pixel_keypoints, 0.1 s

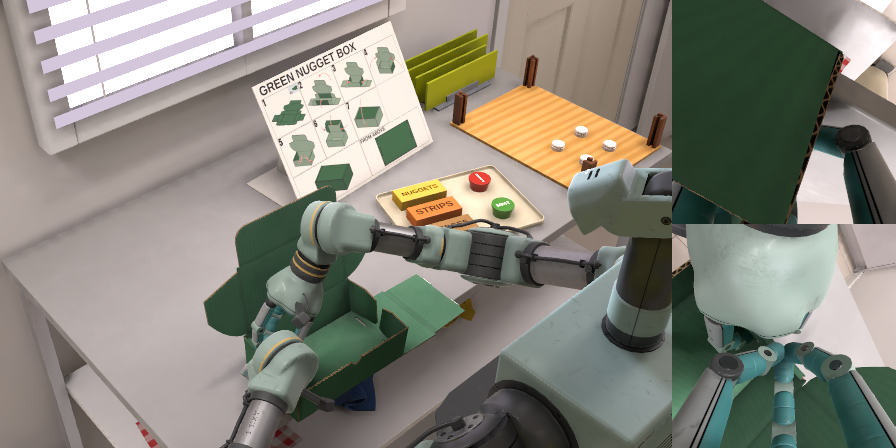R -114 200 1441, -45 82 36, -83 -53 19, 0, tips 0 -7 147, 6 4 148, -7 4 147. L -113 275 1479, -17 32 93, 4 95 -31, 7, tips 0 10 144, 13 -9 146, -8 -2 143. Base. Camera 1164, 0 -78 -63

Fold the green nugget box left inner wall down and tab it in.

R459604506433695506423685506t500504497i494496496m505497497 L440726500431751501431734500t500499500i490508494m504500499 B500500500
